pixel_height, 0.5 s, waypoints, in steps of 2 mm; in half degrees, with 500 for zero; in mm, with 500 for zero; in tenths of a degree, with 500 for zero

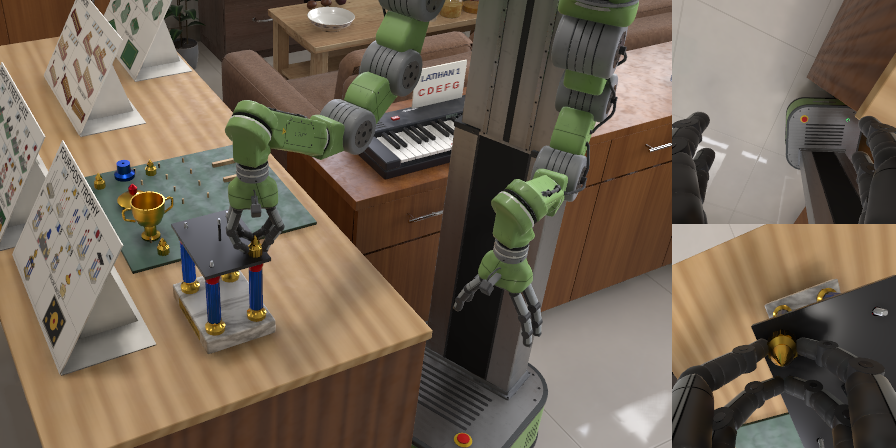R -120 983 1324, 0 100 -1, -98 0 -18, 20, tips 18 -19 146, 18 17 146, -18 6 142, -18 -6 142. L 346 1048 1196, 0 100 0, -78 0 63, 126, tips 18 74 147, 18 -74 147, -18 -74 147, -18 74 147. Base. Camera 1956, 2 58 82, 100 -4 0

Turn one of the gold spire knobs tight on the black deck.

R256240486500547500485t500511496i500484494m500495498r500505498 L496316454 B500500500
